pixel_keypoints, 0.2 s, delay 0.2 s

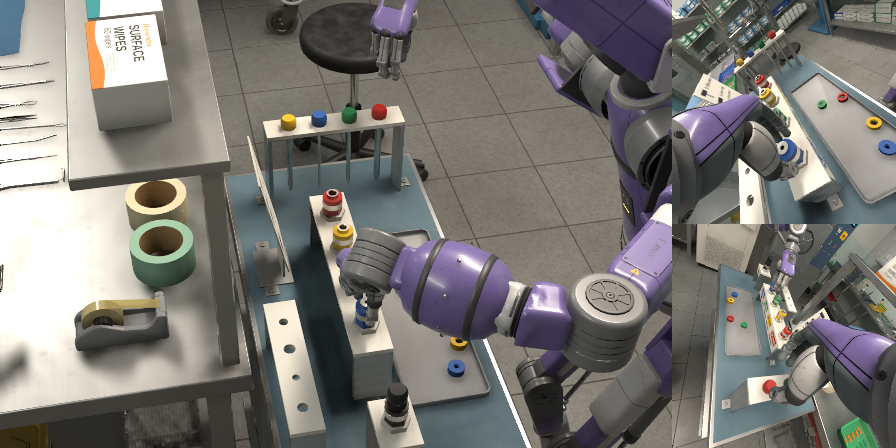R 105 -278 1772, -1 73 68, -39 62 -68, 40, tips 15 19 124, 24 74 125, 6 74 126, -9 41 66. L 47 120 1515, 0 74 68, 16 67 -73, 39, tips 15 -19 124, 24 -74 126, 7 -73 125, -10 -40 66. Base. Camera 1268, 1 -74 -68

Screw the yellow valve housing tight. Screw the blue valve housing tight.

R563170500564248499553273501t500500500r500500500 L532532501521636503539601498t500500500r500500500
